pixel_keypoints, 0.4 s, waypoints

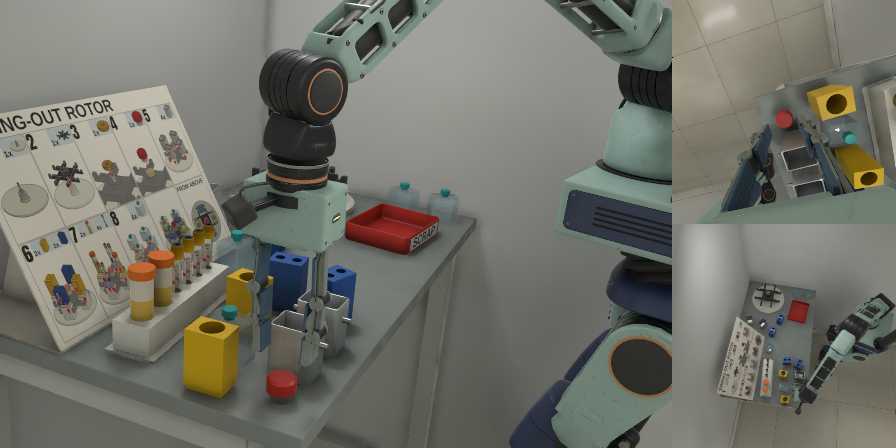R -56 127 796, -9 94 33, -91 -21 35, 47. Base. Camera 468, 9 -94 -33

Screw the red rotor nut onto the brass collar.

R452572520472728519420704518 B500500500
